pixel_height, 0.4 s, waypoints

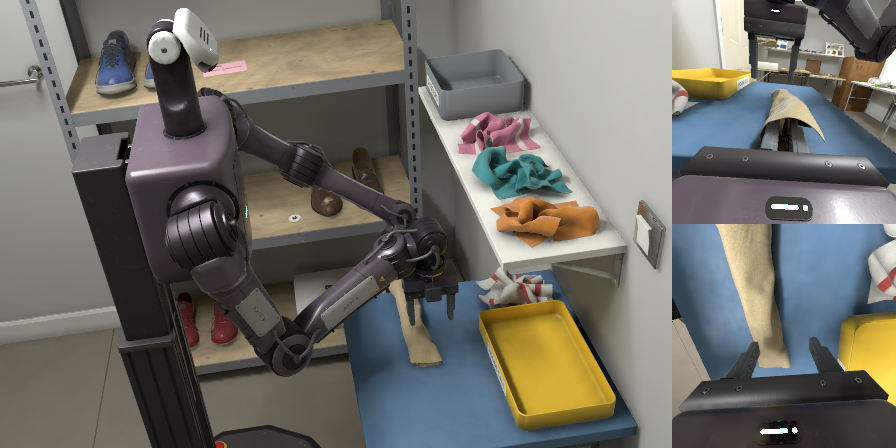R 100 1138 1270, 1 100 1, 99 -1 10, 72. L 57 1189 1402, 10 0 -100, -100 -1 -10, 13. Base. Camera 1207, -5 57 82, 100 9 0

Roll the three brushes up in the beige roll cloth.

R437322070500500500500 L406295018500500500497 B500500500
